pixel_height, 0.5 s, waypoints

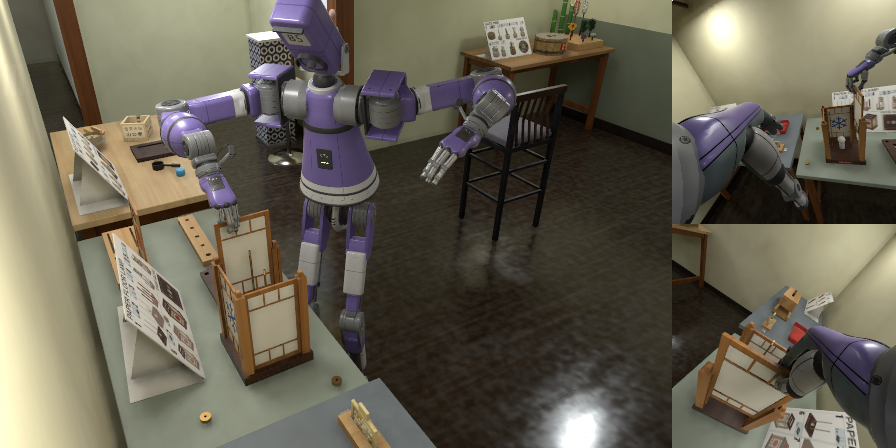R -281 721 1218, 6 100 -3, 48 -6 -88, 2, tips 15 38 124, 23 55 125, 6 55 125, -10 43 55. L 242 605 1273, -42 91 -2, 51 26 82, 96, tips 15 12 123, 21 -106 124, 4 -106 125, -13 -107 122. Base. Camera 1095, -1 51 86, 100 2 0

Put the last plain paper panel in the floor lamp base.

R234254284500500500498t501510497i499495498m500496498r500500500 L434172490
